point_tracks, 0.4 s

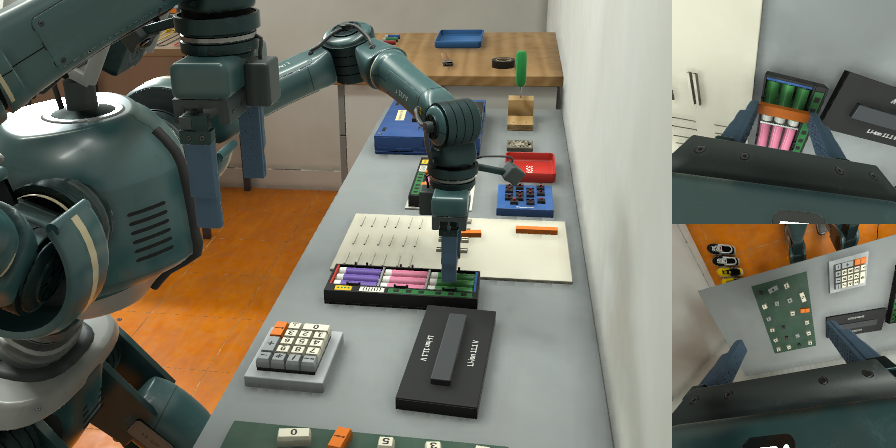R -90 -32 725, 4 92 39, 22 -39 89, 110. L 167 55 1194, 4 92 39, -20 39 -90, 67. Base. Camera 577, -4 -92 -39
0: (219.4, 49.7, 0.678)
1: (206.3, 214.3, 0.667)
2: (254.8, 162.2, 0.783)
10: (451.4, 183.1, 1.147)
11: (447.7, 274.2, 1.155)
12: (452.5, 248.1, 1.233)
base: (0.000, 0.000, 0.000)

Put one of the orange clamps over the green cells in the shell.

0: (219.1, 49.5, 0.678)
1: (206.0, 214.0, 0.667)
2: (254.6, 161.9, 0.784)
10: (452.2, 189.5, 1.151)
11: (449.0, 278.7, 1.163)
12: (452.7, 255.2, 1.233)
